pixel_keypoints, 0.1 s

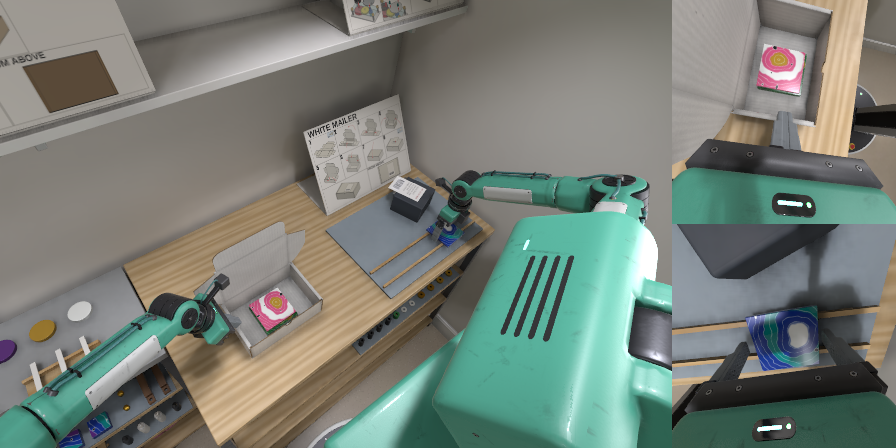R 371 16 1244, -8 63 78, 74 -49 47, 108. L -248 241 899, 32 32 89, 64 62 -45, 0. Base. Camera 1799, 8 -63 -77

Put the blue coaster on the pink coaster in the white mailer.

R618473505595522505617494505 L367638500402651498396638502 B500500500
